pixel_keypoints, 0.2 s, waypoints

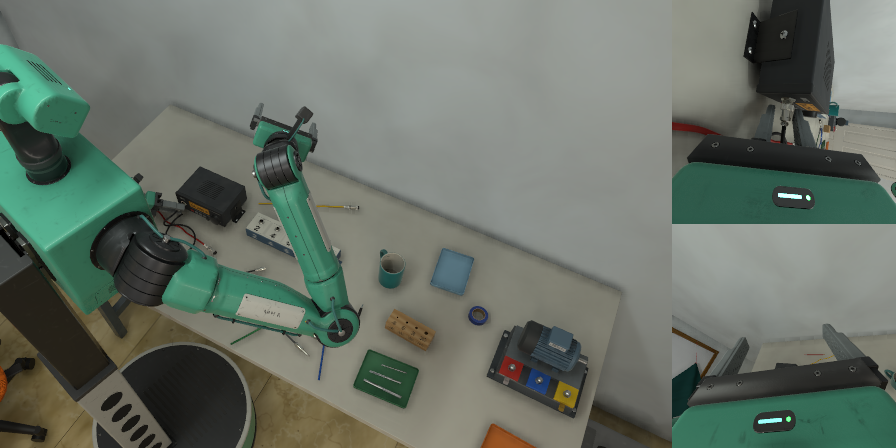R -108 -228 1242, 0 -58 81, 92 31 22, 110. L -530 -52 1936, 87 16 46, 49 -29 -82, 27. Base. Camera 2388, 2 -59 -81

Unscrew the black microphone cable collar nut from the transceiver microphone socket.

R445381500422327500478358500 L309465498347472498342479502 B500500500
